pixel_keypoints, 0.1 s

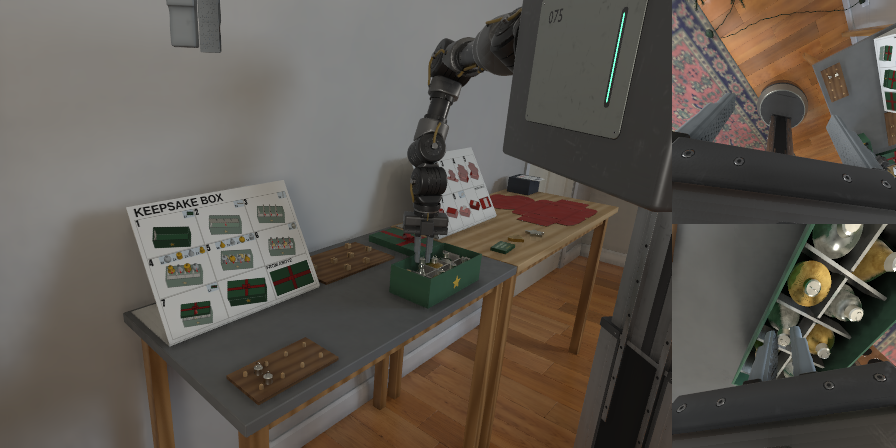R 230 89 1241, -2 95 31, 100 4 -5, 16. L -125 -172 427, -3 95 31, -8 -31 95, 110. Base. Camera 546, 3 -95 -31

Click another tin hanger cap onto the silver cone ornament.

R588490503580554503588555503 L355081500375226500347211499 B500500500
